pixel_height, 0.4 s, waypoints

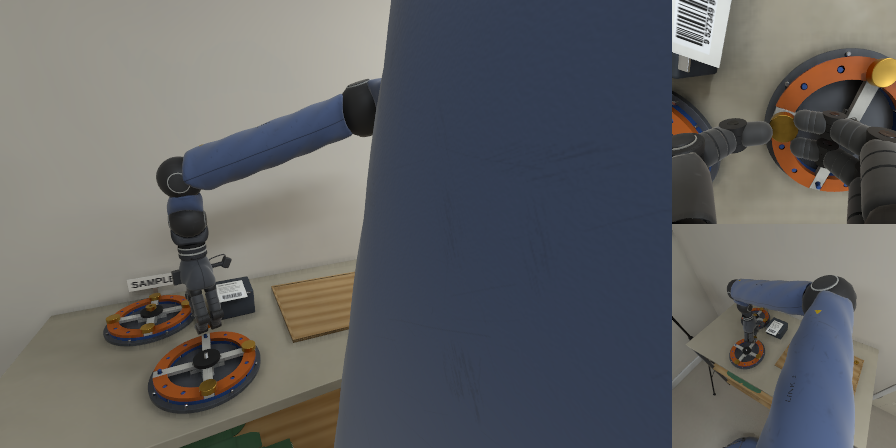R -328 427 649, 1 100 0, 65 -1 -76, 19, tips 0 -23 159, 15 19 161, -15 18 160. Base. Camera 491, 0 26 97, 100 1 0

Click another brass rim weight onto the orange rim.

R204329045500500501485t500506496i500493497m500495498 B500500500
